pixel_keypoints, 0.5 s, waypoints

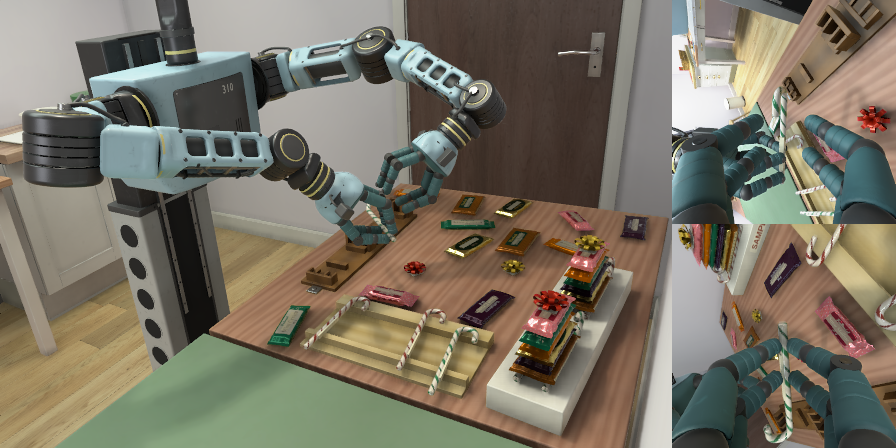R 81 7 956, 75 51 41, -62 76 19, 3, tips 19 -9 131, 19 10 132, -19 12 131, -19 -8 131. L 108 -55 1021, -69 71 14, 69 58 43, 38, tips 19 27 131, 19 -27 131, -19 -27 131, -19 27 131. Base. Camera 544, -8 -91 -41

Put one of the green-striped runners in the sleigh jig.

R492448515550492514545504513t500509496i500485493m500487494r500513494 L604382500569469501547438499t500500500i500499500m500499500r500499500
